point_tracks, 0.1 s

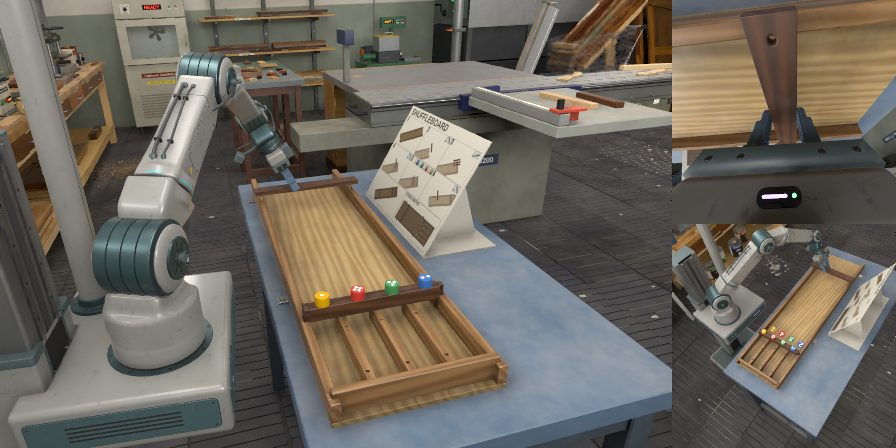R -121 -112 1411, 45 75 48, -25 -40 88, 35. Base. Camera 1419, -3 -91 -42
0: (270.5, 148.3, 1.354)
1: (294.1, 186.6, 1.387)
2: (290.6, 180.1, 1.435)
base: (0.000, 0.000, 0.000)

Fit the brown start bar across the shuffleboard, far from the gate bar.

0: (270.5, 148.8, 1.354)
1: (293.7, 186.4, 1.392)
2: (290.8, 181.0, 1.431)
